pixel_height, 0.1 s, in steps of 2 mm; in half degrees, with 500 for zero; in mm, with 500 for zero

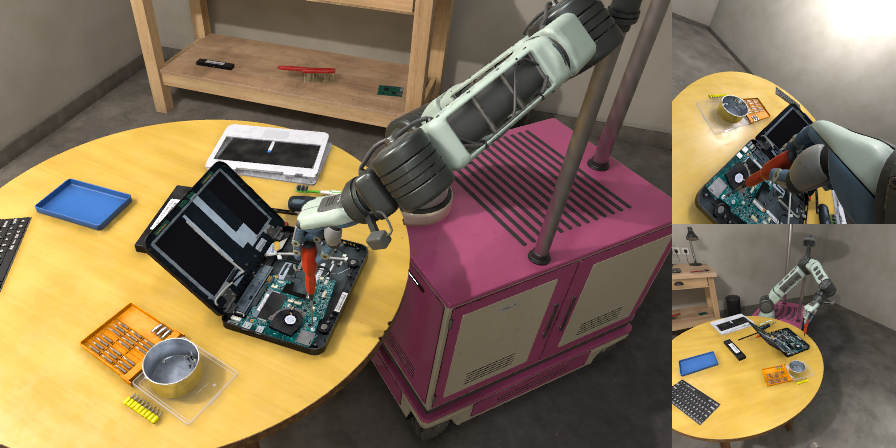R -28 578 593, -11 99 6, -96 -12 26, 6, tips 14 33 104, 16 62 108, 5 42 54, -8 32 49, -18 32 45. Camera 1523, 0 66 75, 100 0 0

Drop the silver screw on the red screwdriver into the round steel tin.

R314255473500500500494t501512496i500487498m500500500r500500500l500500500
